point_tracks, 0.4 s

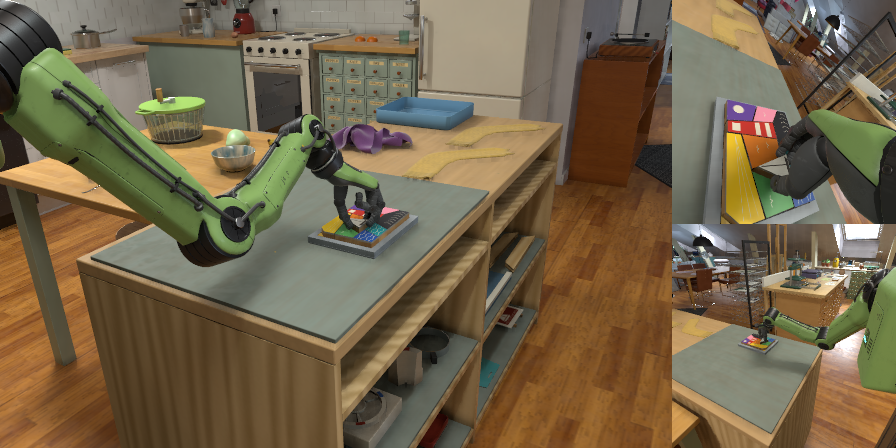R 45 -7 1164, 8 92 39, 92 -22 32, 24, tips 15 27 124, 24 67 125, 6 67 126, -10 43 56. Base. Camera 516, -3 -91 -40
0: (353.4, 162.8, 1.116)
1: (347.3, 222.1, 1.157)
2: (367.4, 217.4, 1.171)
3: (0.015, 0.027, 0.124)
4: (0.024, 0.067, 0.125)
5: (0.006, 0.067, 0.126)
6: (-0.010, 0.043, 0.056)
base: (0.000, 0.000, 0.000)

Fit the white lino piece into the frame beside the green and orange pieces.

0: (353.6, 163.4, 1.116)
1: (344.6, 223.4, 1.155)
2: (370.4, 217.3, 1.173)
3: (0.015, 0.019, 0.124)
4: (0.024, 0.075, 0.125)
5: (0.006, 0.074, 0.125)
6: (-0.010, 0.042, 0.058)
